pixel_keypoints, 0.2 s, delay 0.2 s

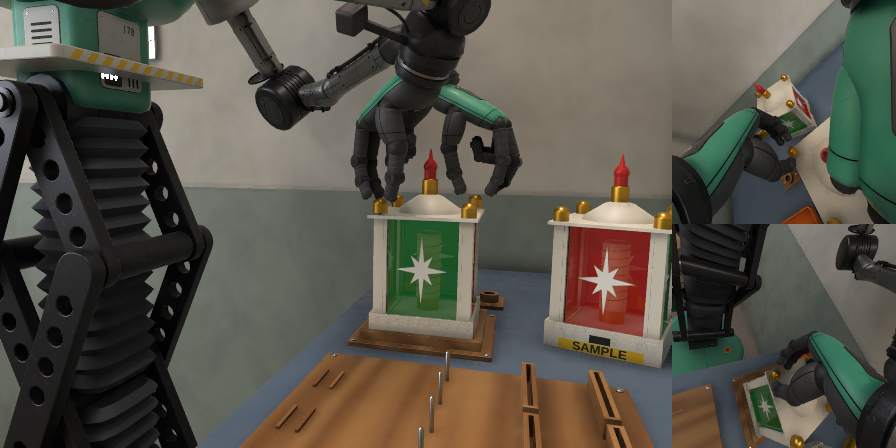R 54 -42 646, 0 99 13, -43 -12 89, 26, tips 15 26 124, 23 67 125, 6 67 125, -10 40 66, -21 40 59. L 185 -52 712, 0 99 12, -90 -5 44, 25, tips 15 -27 124, 24 -67 126, 7 -67 125, -10 -40 66, -21 -39 60. Base. Camera 1028, 0 -99 -13

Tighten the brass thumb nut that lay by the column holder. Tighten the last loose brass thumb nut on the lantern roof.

R545310502553465505535460499t500503500i500498500m500497500r500500500l500500500 L641318502622454500653456503t500496500i500504500m500502500r500500500l499500500 B500500500
